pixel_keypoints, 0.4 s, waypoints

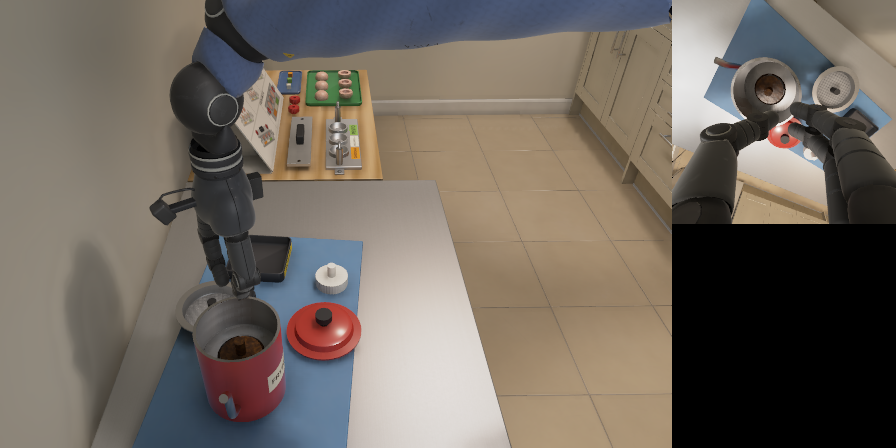R -137 73 750, 0 79 61, -47 -54 70, 12, tips 0 -18 177, 15 17 178, -15 16 178. Camera 730, 0 -79 -61

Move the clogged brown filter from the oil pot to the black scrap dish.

R384511463401626468394606465t500500500i500500500m500500501
